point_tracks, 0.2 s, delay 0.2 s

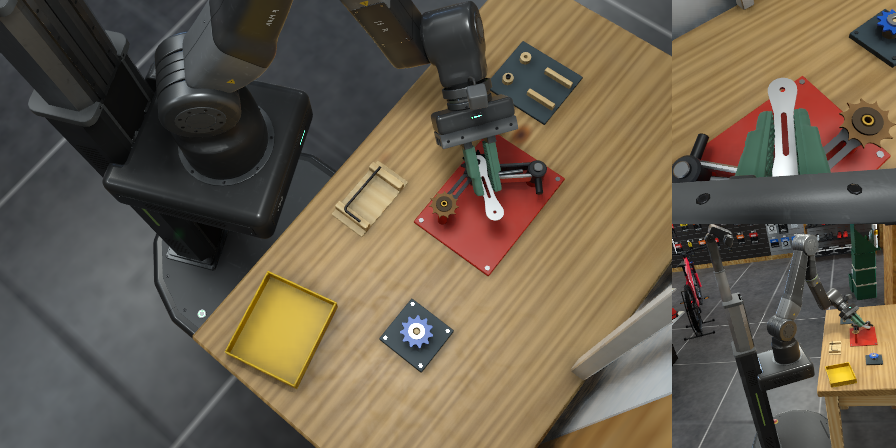R 222 -58 1089, 25 93 27, -97 26 0, 15. Camera 1109, -9 -34 -94
0: (469.3, 104.4, 1.056)
1: (497.2, 180.5, 1.089)
2: (474.2, 186.7, 1.089)

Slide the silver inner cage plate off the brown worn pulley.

0: (468.7, 105.1, 1.056)
1: (501.2, 179.8, 1.089)
2: (470.5, 188.5, 1.088)
